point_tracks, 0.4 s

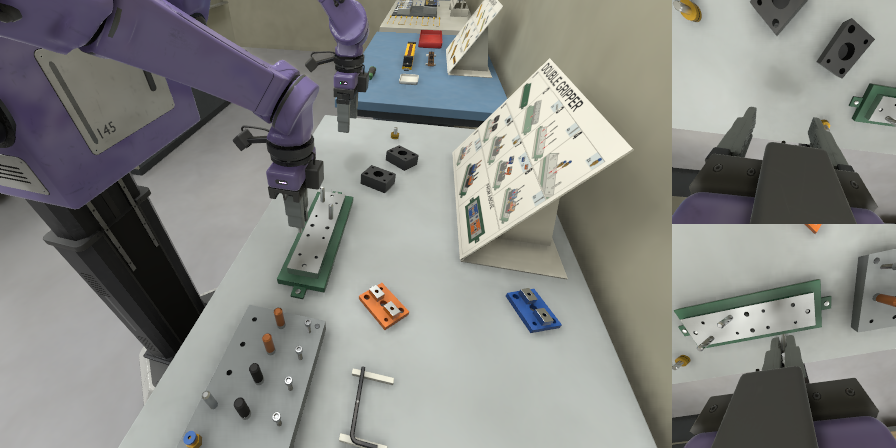R -68 -12 556, -1 74 67, -24 65 -72, 8. L 31 -268 804, 1 73 68, -27 66 -71, 76. Base. Camera 471, 0 -73 -68
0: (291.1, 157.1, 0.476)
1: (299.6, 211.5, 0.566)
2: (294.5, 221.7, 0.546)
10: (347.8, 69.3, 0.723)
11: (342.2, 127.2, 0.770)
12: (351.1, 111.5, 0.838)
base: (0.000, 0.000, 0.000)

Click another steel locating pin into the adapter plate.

0: (299.4, 162.8, 0.514)
1: (306.0, 214.0, 0.602)
2: (302.7, 220.9, 0.587)
10: (347.7, 69.2, 0.722)
11: (342.1, 127.1, 0.770)
12: (351.0, 111.5, 0.838)
